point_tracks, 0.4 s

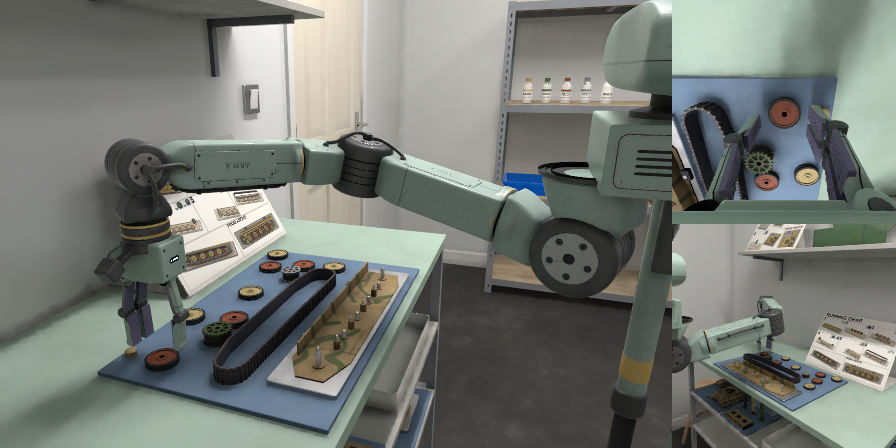R -257 159 717, 1 96 29, -93 -9 35, 59. Base. Camera 417, -1 -96 -29
0: (148.4, 254.8, 0.682)
1: (180.9, 336.7, 0.703)
2: (136.8, 327.4, 0.731)
base: (0.000, 0.000, 0.000)

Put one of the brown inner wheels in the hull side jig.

0: (150.2, 270.4, 0.688)
1: (182.3, 351.1, 0.710)
2: (138.6, 341.3, 0.737)
